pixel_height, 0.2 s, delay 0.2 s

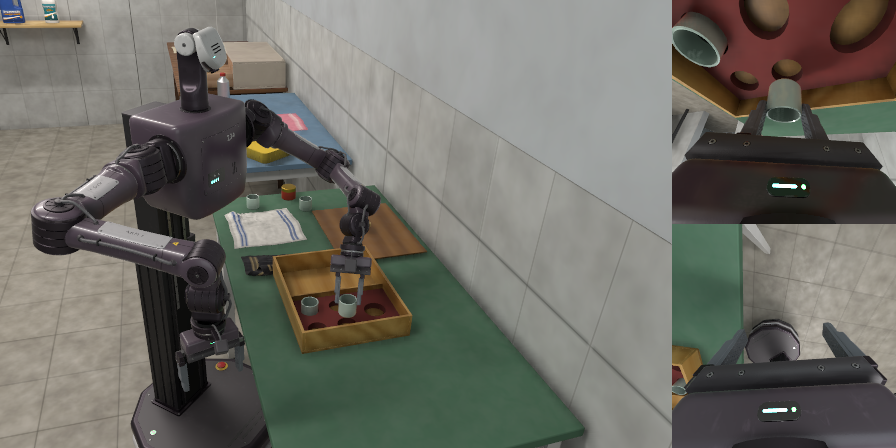R -225 868 899, 0 100 0, -85 0 -53, 110. L 75 920 1254, -5 85 -53, 100 0 -9, 48. Base. Camera 1027, 2 48 88, 100 -5 0

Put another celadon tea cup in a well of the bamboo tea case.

R212373159 L347306085500500500490 B500500500
